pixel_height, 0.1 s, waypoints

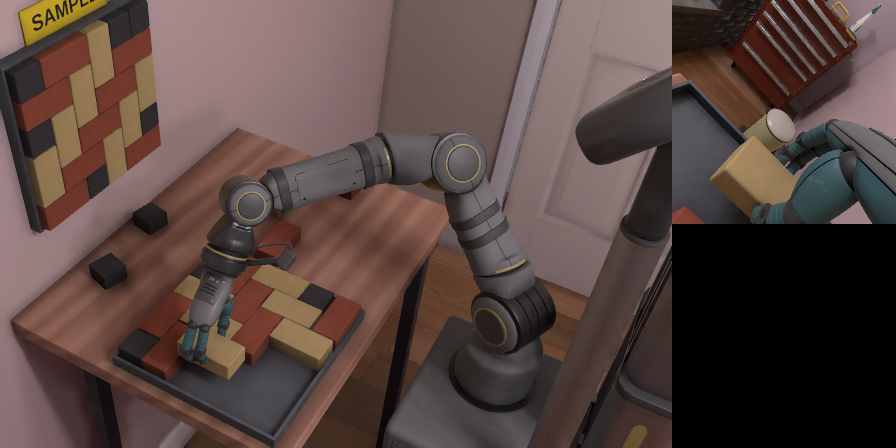R -116 866 717, -1 100 0, -47 -1 -88, 38, tips 12 13 104, 18 64 105, 3 64 105. Base. Camera 940, 5 66 75, 100 -7 0

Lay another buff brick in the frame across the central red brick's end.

R210348064501501500486t502526494i500484497m500491498 B500500500
